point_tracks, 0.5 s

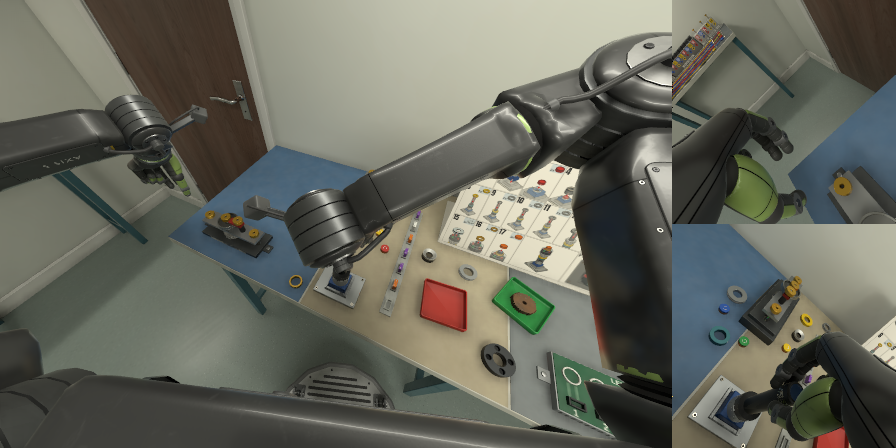R 11 51 440, 0 64 77, 36 -72 60, 14, tips 15 33 123, 24 59 124, 6 66 125, -10 40 62, -21 39 56. L -389 -93 555, -1 64 77, 81 46 -37, 41, tips 15 -19 124, 24 -74 125, 6 -75 125, -10 -40 66, -22 -39 60. Base. Head 6 50. Camera 544, 0 -64 -77
0: (342.2, 206.0, 0.348)
1: (337.5, 255.7, 0.430)
2: (343.5, 242.1, 0.450)
3: (0.015, 0.033, 0.123)
4: (0.024, 0.059, 0.124)
5: (0.006, 0.066, 0.125)
6: (-0.010, 0.040, 0.062)
7: (-0.021, 0.039, 0.056)
10: (147.3, 140.9, 0.463)
11: (185.0, 190.4, 0.544)
12: (171.7, 180.7, 0.567)
13: (0.015, -0.019, 0.124)
14: (0.024, -0.074, 0.125)
15: (0.006, -0.075, 0.125)
16: (-0.010, -0.040, 0.066)
17: (-0.022, -0.039, 0.060)
base: (0.000, 0.000, 0.000)
head: (0.101, 0.880)

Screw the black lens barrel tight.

0: (343.0, 206.1, 0.348)
1: (336.1, 249.6, 0.438)
2: (346.0, 247.8, 0.441)
3: (0.017, 0.045, 0.120)
4: (0.023, 0.055, 0.123)
5: (0.006, 0.059, 0.122)
6: (-0.010, 0.041, 0.057)
7: (-0.021, 0.041, 0.052)
10: (147.3, 140.8, 0.463)
11: (185.0, 190.3, 0.544)
12: (171.7, 180.7, 0.567)
14: (0.024, -0.075, 0.125)
15: (0.006, -0.076, 0.126)
17: (-0.021, -0.040, 0.059)
